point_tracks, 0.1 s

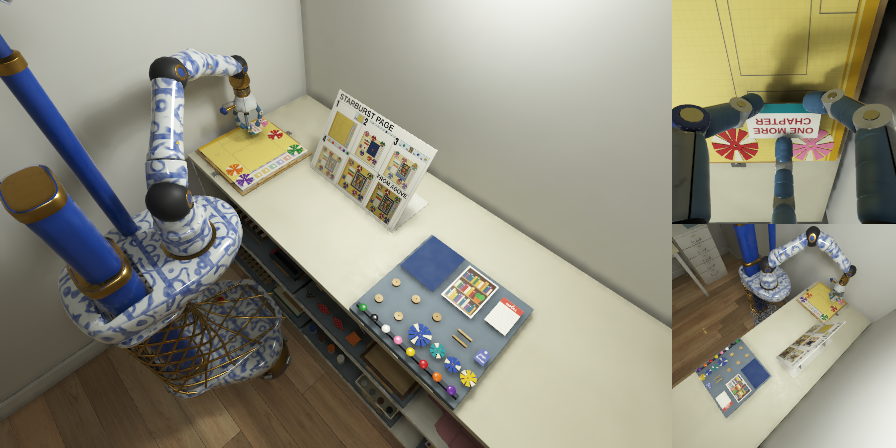R -341 -385 1476, 0 61 79, -21 -77 60, 44, tips 0 -29 146, 26 13 146, -28 16 147. Base. Camera 983, 0 -62 -79
0: (243.1, 99.3, 1.382)
1: (249.6, 130.9, 1.457)
2: (248.4, 120.9, 1.496)
3: (0.000, -0.029, 0.146)
4: (0.026, 0.013, 0.146)
5: (-0.028, 0.016, 0.147)
base: (0.000, 0.000, 0.000)

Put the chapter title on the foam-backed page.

0: (244.3, 102.9, 1.393)
1: (250.5, 132.9, 1.473)
2: (249.5, 125.2, 1.503)
3: (0.000, -0.026, 0.145)
4: (0.021, 0.012, 0.145)
5: (-0.021, 0.012, 0.145)
